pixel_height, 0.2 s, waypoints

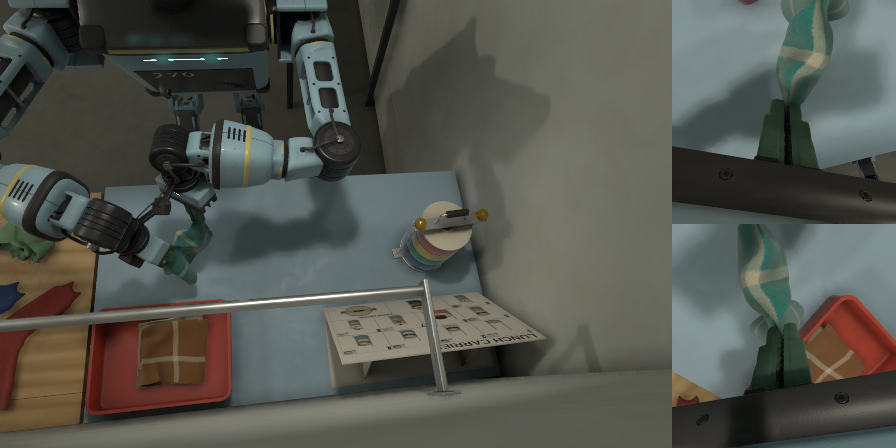R -271 908 267, 24 97 4, 85 -20 -48, 3. L -219 911 357, 7 96 -26, -86 19 47, 3. Base. Camera 1106, 9 93 36, 99 -10 0

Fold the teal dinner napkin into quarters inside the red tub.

R160252207498515495500 L196219205498515494500
